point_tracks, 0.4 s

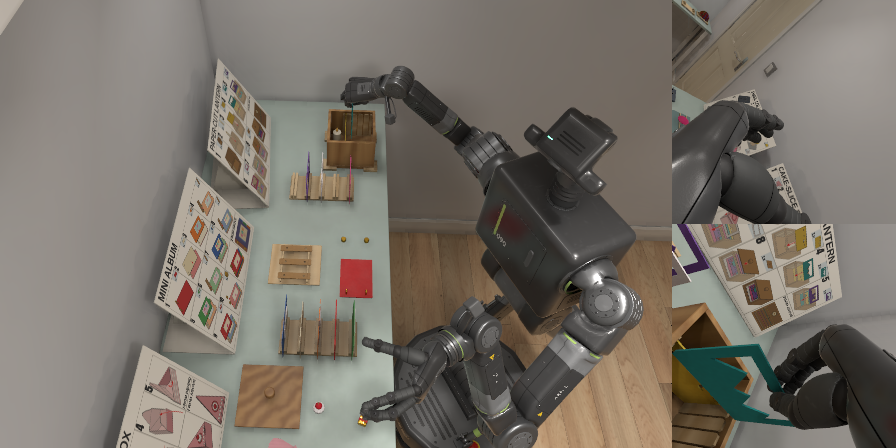R 55 -382 1773, -11 4 99, -99 -4 -11, 0, tips 15 42 124, 23 54 125, 6 54 125, -10 42 56, -22 41 51. L 55 251 940, -100 -4 1, 3 -76 65, 96, tips 15 12 123, 21 -106 124, 4 -106 125, -13 -107 122, -28 -104 102. Base. Camera 1393, 1 -61 -79
0: (358.0, 91.6, 1.654)
1: (355.5, 102.0, 1.774)
2: (349.2, 101.6, 1.772)
3: (0.015, 0.042, 0.124)
4: (0.023, 0.054, 0.125)
5: (0.006, 0.054, 0.125)
6: (-0.010, 0.042, 0.056)
7: (-0.022, 0.041, 0.051)
10: (439.7, 376.0, 0.939)
11: (367.7, 342.0, 0.978)
12: (368.0, 406.9, 0.902)
13: (0.015, 0.012, 0.123)
14: (0.021, -0.106, 0.124)
15: (0.004, -0.106, 0.125)
16: (-0.013, -0.107, 0.122)
17: (-0.028, -0.104, 0.102)
base: (0.000, 0.000, 0.000)

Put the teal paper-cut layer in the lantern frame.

0: (358.0, 94.6, 1.663)
1: (355.5, 104.8, 1.783)
2: (349.2, 104.4, 1.781)
3: (0.017, 0.062, 0.116)
4: (0.021, 0.044, 0.121)
5: (0.005, 0.045, 0.121)
6: (-0.010, 0.042, 0.057)
10: (439.9, 375.8, 0.939)
11: (367.9, 341.8, 0.978)
12: (368.2, 406.7, 0.902)
